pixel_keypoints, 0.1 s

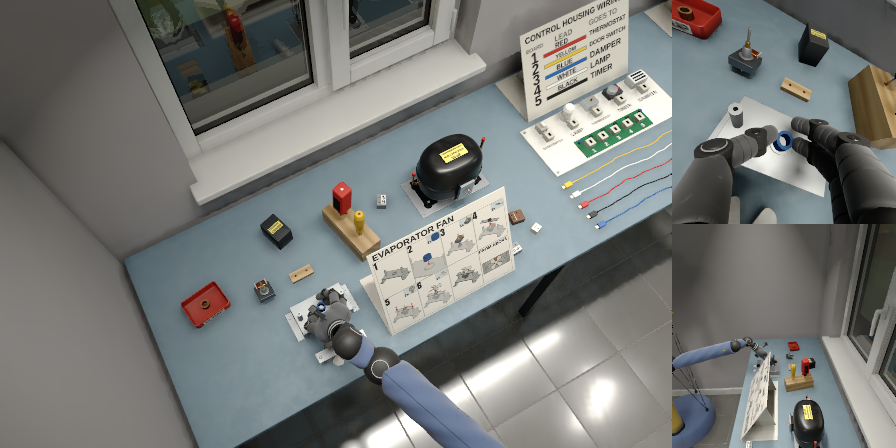R -46 230 1650, -29 -21 93, 67 -74 4, 17, tips 0 -19 176, 15 18 178, -15 22 179. Base. Camera 1642, -4 -44 -89

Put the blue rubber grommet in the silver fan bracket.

R495644503478630503489612503t500495500i500505500m500503500 B500500500
